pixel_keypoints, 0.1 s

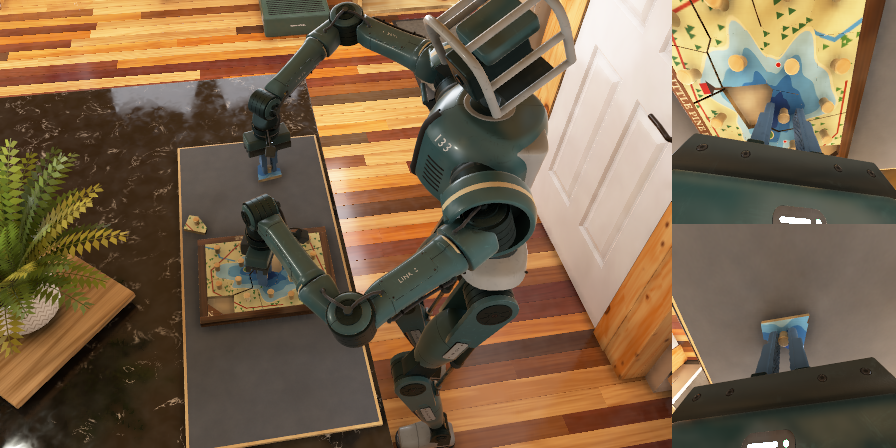R -174 -147 1716, -3 65 76, -91 29 -28, 13. L -160 113 1484, -4 66 75, -19 73 -65, 27. Base. Camera 1236, 2 -66 -75

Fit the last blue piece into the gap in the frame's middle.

R430357494436408493429411495 L426517494 B500500500
